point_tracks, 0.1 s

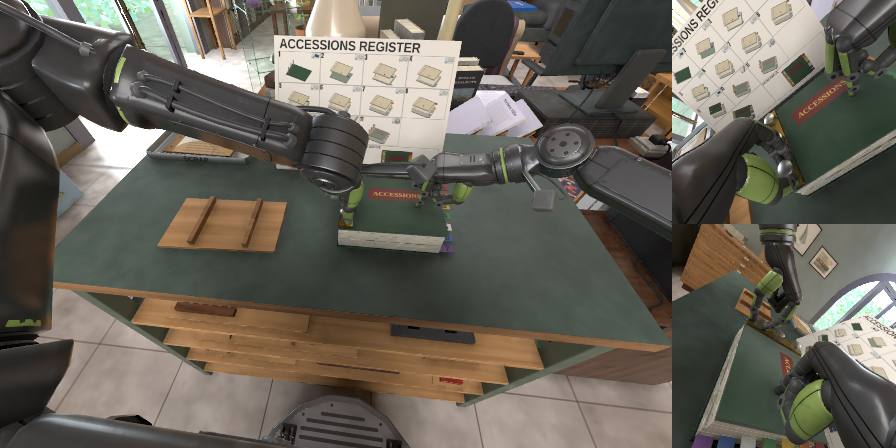R 171 -41 531, -34 53 78, -88 -46 -7, 0, tips 21 44 80, 17 51 125, 6 44 75, -10 40 66, -20 34 61. L 23 -23 499, 0 66 75, -12 74 -66, 16, tips 17 -32 124, 23 -62 125, 6 -65 125, -10 -40 61, -21 -39 55. Base. Head 7 49. Camera 441, 0 -66 -75
0: (464.1, 159.3, 0.437)
1: (425.4, 204.8, 0.531)
2: (416.7, 200.1, 0.530)
3: (0.021, 0.044, 0.080)
4: (0.017, 0.051, 0.125)
5: (0.006, 0.044, 0.075)
6: (-0.010, 0.040, 0.066)
7: (-0.020, 0.034, 0.061)
10: (350.4, 156.4, 0.409)
11: (346.5, 217.9, 0.487)
12: (348.1, 204.1, 0.511)
13: (0.017, -0.032, 0.124)
14: (0.023, -0.062, 0.125)
15: (0.006, -0.065, 0.125)
16: (-0.010, -0.040, 0.061)
17: (-0.021, -0.039, 0.055)
base: (0.000, 0.000, 0.000)
head: (0.120, 0.852)

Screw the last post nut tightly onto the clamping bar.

0: (461.3, 164.1, 0.444)
1: (424.5, 208.9, 0.538)
2: (415.9, 204.3, 0.537)
4: (0.017, 0.048, 0.125)
5: (0.006, 0.043, 0.074)
10: (349.1, 155.9, 0.410)
11: (343.7, 214.1, 0.493)
12: (349.4, 207.1, 0.506)
13: (0.016, -0.049, 0.119)
14: (0.023, -0.057, 0.124)
15: (0.006, -0.056, 0.122)
16: (-0.010, -0.041, 0.058)
17: (-0.021, -0.039, 0.053)
